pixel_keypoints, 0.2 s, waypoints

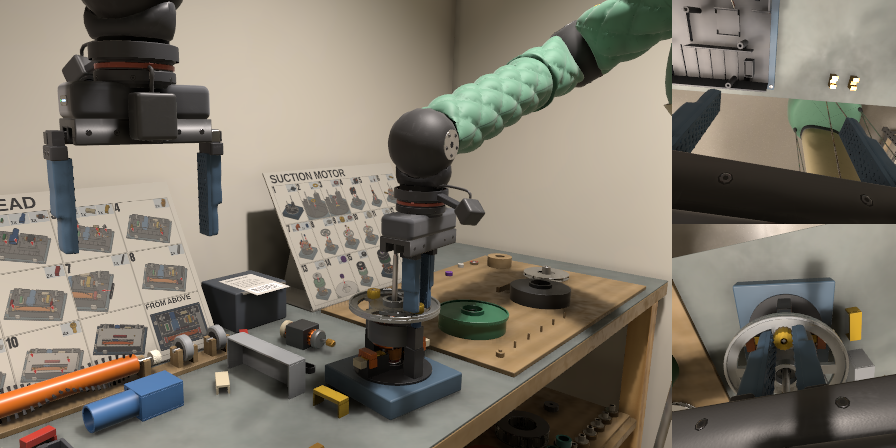R 108 102 775, -1 98 19, -66 14 -74, 17. L -165 4 497, -1 98 18, 79 -11 61, 110. Base. Camera 1204, 1 -98 -18

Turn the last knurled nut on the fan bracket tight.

R583479501586610488573613514 L301293500377495500227521500 B500500500
